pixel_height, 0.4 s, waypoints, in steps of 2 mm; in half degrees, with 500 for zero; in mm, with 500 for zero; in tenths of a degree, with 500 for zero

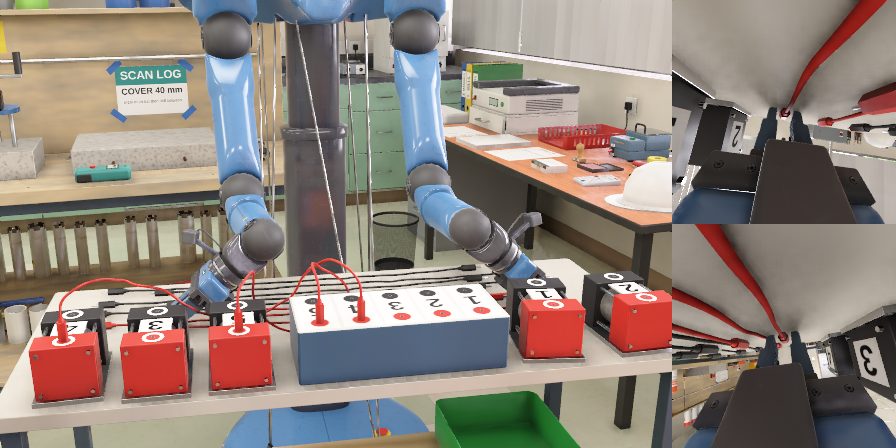R -302 541 1197, -76 64 -10, 14 0 -99, 21. L 406 541 1290, 76 64 11, -14 0 99, 22. Base. Camera 1399, 0 29 96, 100 1 0

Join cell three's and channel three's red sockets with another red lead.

R168321429500500500479 L553296429500500501478
